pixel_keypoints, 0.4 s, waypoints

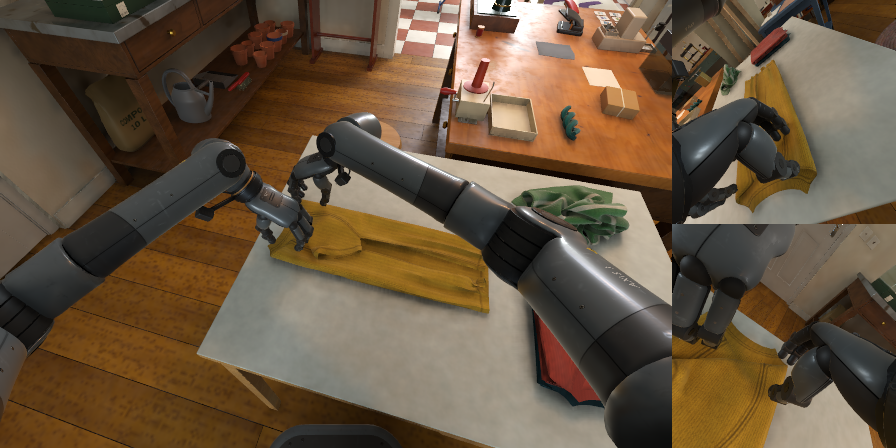R -60 -63 758, 1 63 78, -95 -23 20, 44, tips 17 17 123, 26 77 125, 6 77 125, -15 77 121. L -110 36 674, 0 62 78, -99 -13 10, 44, tips 17 -17 124, 26 -77 124, 6 -77 125, -15 -77 121. Base. Head 0 52. Camera 1353, 0 -62 -79

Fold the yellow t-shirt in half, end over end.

R468420541486478536459469537t500500500i500500500m500500499r500500500 L441484548435530543464539539t500500500i500500500m500500500r500500500 B500500500 E501500
